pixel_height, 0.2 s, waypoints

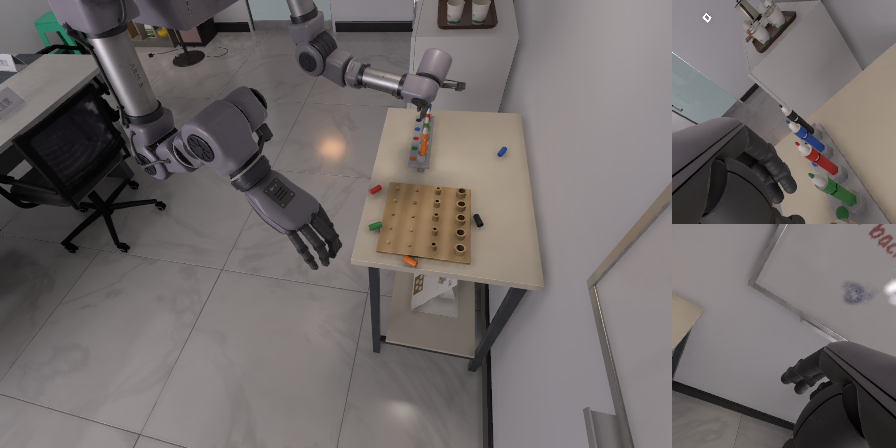R -103 492 384, 0 100 0, 87 0 -49, 96, tips 15 -12 123, 26 105 124, 5 106 125, -16 106 122, -40 102 103. L 202 659 972, -14 99 3, -16 1 -99, 19, tips 15 -30 124, 22 -64 125, 5 -64 125, -11 -40 66, -27 -38 59. Base. Camera 849, -8 77 63, 100 10 0

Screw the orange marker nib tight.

R304235356500501500500 L426117178497486486501t500500500i500500500m500500500r500500499l500500500 B500500500
